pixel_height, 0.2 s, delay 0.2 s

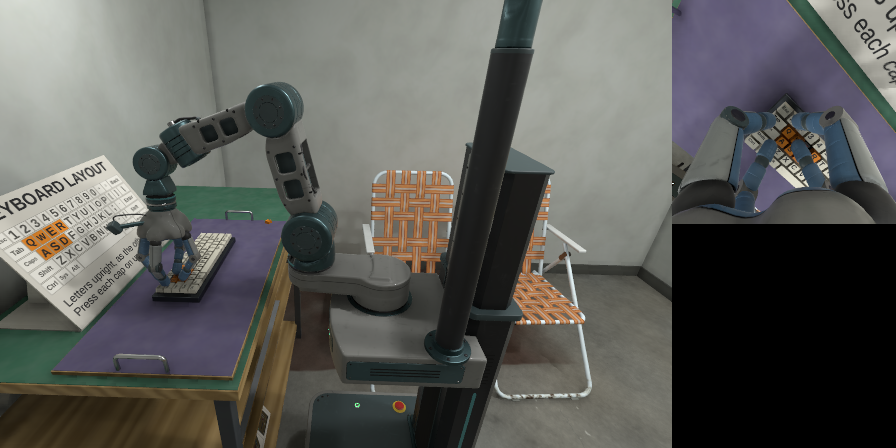R -379 464 677, 0 99 -14, 1 14 99, 36, tips 0 -28 158, 27 0 157, 0 27 157, -27 0 157. Base. Camera 529, 1 43 90, 100 -2 0

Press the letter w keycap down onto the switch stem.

R170274059499500500501i500500500m500500500r500500500 B500500500
